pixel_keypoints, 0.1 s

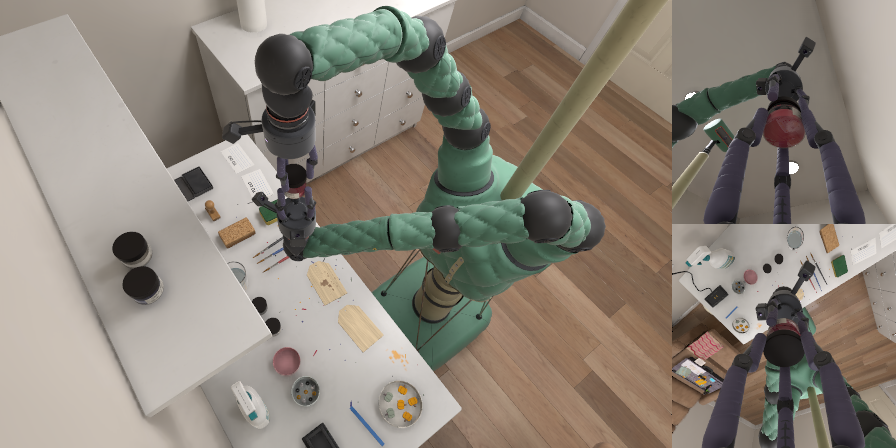R -78 -93 787, -3 49 87, -56 -73 39, 47. L -80 -71 825, 4 -50 -87, -82 49 -32, 45. Camera 1312, 4 -50 -87

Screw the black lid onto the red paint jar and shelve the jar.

R454363515465444515449413510 L460490500445453502470434498
